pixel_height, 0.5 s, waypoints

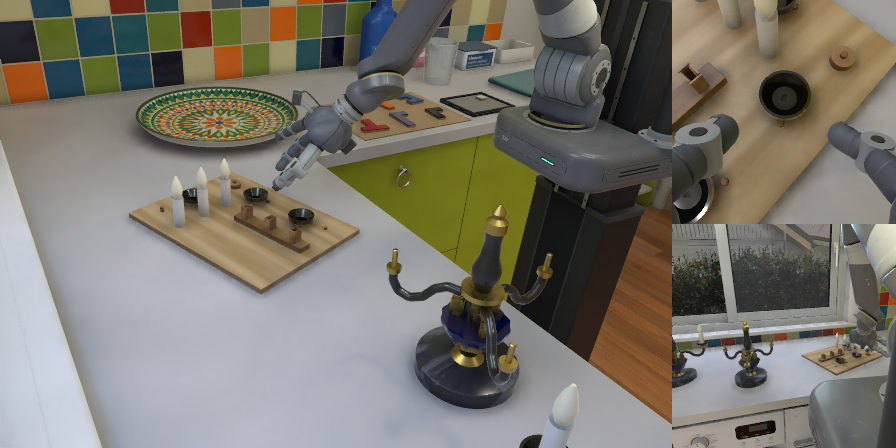R -83 525 1111, -67 74 -2, -2 0 100, 65, tips 0 -45 176, 30 125 157, 0 43 178, -30 125 157. Camera 609, 3 50 86, 100 -5 0

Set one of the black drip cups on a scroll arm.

R260189038500499502501t500500500i500501499m500500500r500500501
